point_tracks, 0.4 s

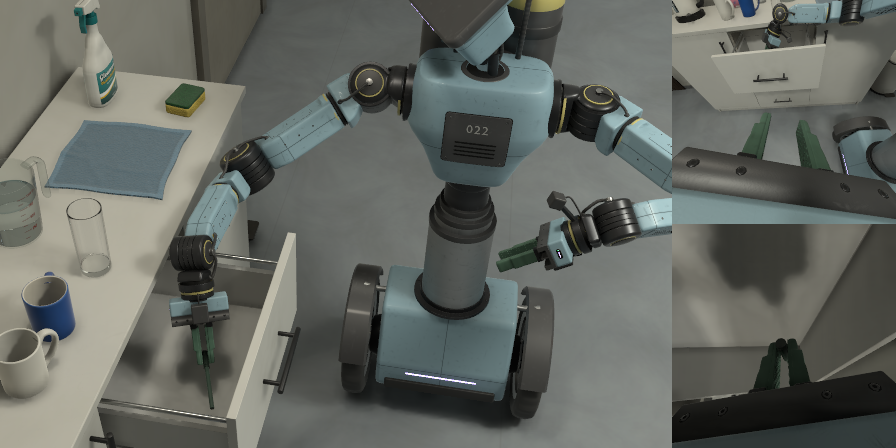R -256 261 1756, 10 99 13, 98 -12 17, 11. L 310 66 1640, -86 33 39, 27 -37 89, 34. Camera 2023, 2 -76 -65
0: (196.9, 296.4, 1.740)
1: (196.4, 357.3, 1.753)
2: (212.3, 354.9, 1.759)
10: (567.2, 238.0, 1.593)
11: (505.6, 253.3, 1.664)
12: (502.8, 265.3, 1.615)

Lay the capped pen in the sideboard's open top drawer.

0: (200.7, 324.2, 1.775)
1: (202.7, 383.3, 1.789)
2: (212.8, 381.8, 1.792)
10: (566.7, 238.1, 1.592)
11: (505.3, 253.4, 1.663)
12: (502.3, 265.4, 1.615)
